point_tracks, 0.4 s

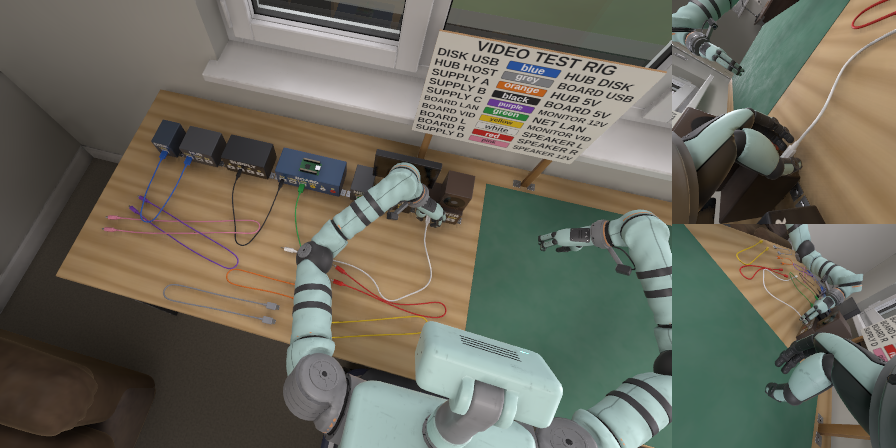R 556 61 984, 2 32 95, -97 -23 10, 24, tips 13 22 104, 20 58 105, 6 57 105. L 257 -11 1079, 5 30 95, -95 -29 14, 21, tips 13 -23 105, 21 -57 105, 5 -57 105. Base. Camera 1792, -1 -38 -93
0: (578.1, 232.8, 0.870)
1: (559.8, 248.8, 0.981)
2: (542.4, 244.8, 0.986)
3: (0.013, 0.022, 0.104)
4: (0.020, 0.058, 0.105)
5: (0.006, 0.057, 0.105)
10: (434.8, 204.5, 0.965)
11: (419.1, 217.1, 1.082)
12: (433.3, 221.4, 1.076)
13: (0.013, -0.023, 0.105)
14: (0.021, -0.057, 0.105)
15: (0.005, -0.057, 0.105)
base: (0.000, 0.000, 0.000)

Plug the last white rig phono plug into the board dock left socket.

0: (578.1, 232.7, 0.870)
1: (560.0, 248.7, 0.981)
2: (542.5, 244.8, 0.986)
3: (0.013, 0.021, 0.104)
5: (0.005, 0.058, 0.105)
10: (440.3, 204.4, 0.924)
11: (422.9, 218.2, 1.041)
12: (437.7, 222.3, 1.036)
14: (0.021, -0.056, 0.105)
15: (0.005, -0.056, 0.105)
